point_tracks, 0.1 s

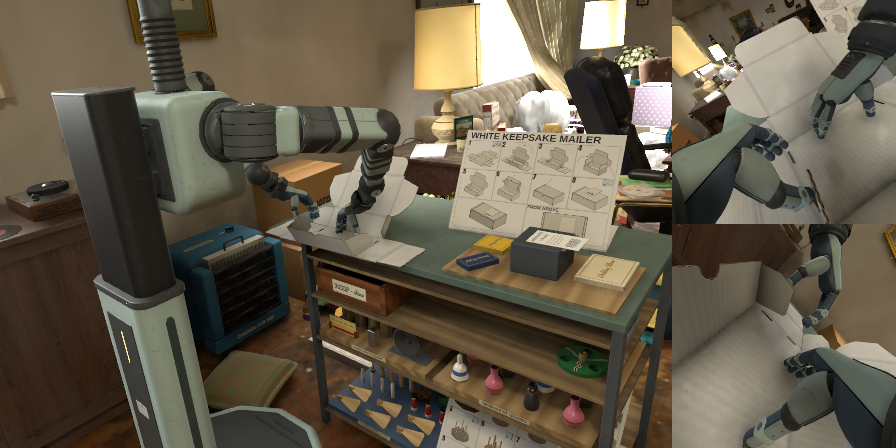R 39 32 1489, 7 92 39, -62 -27 74, 81, tips 13 -12 103, 17 89 104, 4 88 106, -11 91 102. L -84 -18 1522, 39 92 6, -64 32 -70, 57, tips 13 -5 104, 17 -75 105, 3 -75 105, -11 -76 102. Base. Camera 1283, -9 -93 -35
0: (345.7, 195.5, 1.443)
1: (359.2, 238.6, 1.452)
2: (337.5, 229.0, 1.526)
3: (0.013, -0.012, 0.103)
4: (0.017, 0.089, 0.104)
5: (0.004, 0.088, 0.106)
6: (-0.011, 0.091, 0.102)
10: (291.2, 180.4, 1.515)
11: (298.2, 221.1, 1.495)
12: (315.6, 213.1, 1.549)
13: (0.013, -0.005, 0.104)
14: (0.017, -0.075, 0.105)
15: (0.003, -0.075, 0.105)
16: (-0.011, -0.076, 0.102)
base: (0.000, 0.000, 0.000)

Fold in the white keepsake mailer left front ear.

0: (346.0, 201.3, 1.449)
1: (359.7, 244.2, 1.454)
2: (338.3, 235.3, 1.530)
3: (0.012, -0.005, 0.105)
4: (0.018, 0.090, 0.104)
5: (0.000, 0.096, 0.106)
6: (-0.011, 0.090, 0.102)
10: (284.3, 178.4, 1.563)
11: (291.0, 217.7, 1.542)
12: (308.2, 210.2, 1.596)
13: (0.014, -0.005, 0.104)
14: (0.017, -0.074, 0.105)
16: (-0.011, -0.075, 0.102)
